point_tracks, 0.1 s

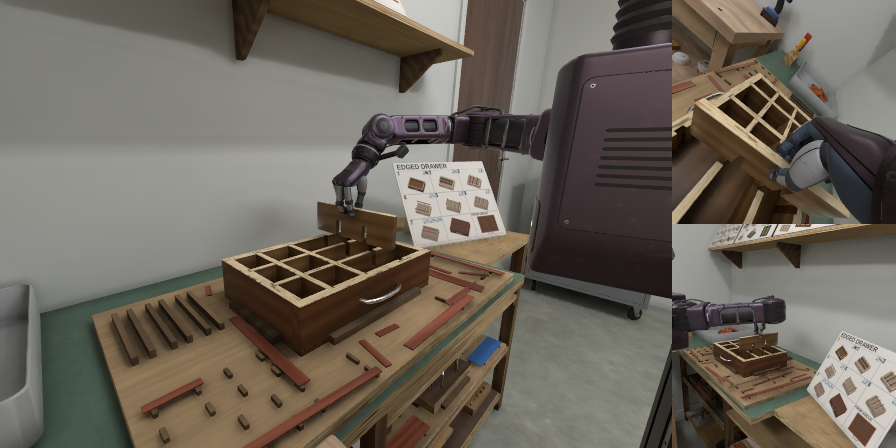R 37 -27 690, 2 97 26, -75 18 -63, 7, tips 12 27 105, 21 46 106, 5 48 105, -8 36 47, -18 35 42. Base. Camera 322, 0 -97 -25
0: (351.2, 156.4, 0.659)
1: (355.8, 209.9, 0.698)
2: (347.1, 211.8, 0.681)
3: (0.012, 0.027, 0.105)
4: (0.021, 0.046, 0.106)
5: (0.005, 0.048, 0.105)
6: (-0.008, 0.036, 0.047)
7: (-0.018, 0.035, 0.042)
base: (0.000, 0.000, 0.000)

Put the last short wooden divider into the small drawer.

0: (357.6, 158.9, 0.649)
1: (361.0, 213.3, 0.687)
2: (355.0, 214.9, 0.673)
3: (0.015, 0.044, 0.100)
4: (0.017, 0.036, 0.102)
5: (0.004, 0.041, 0.102)
6: (-0.008, 0.035, 0.048)
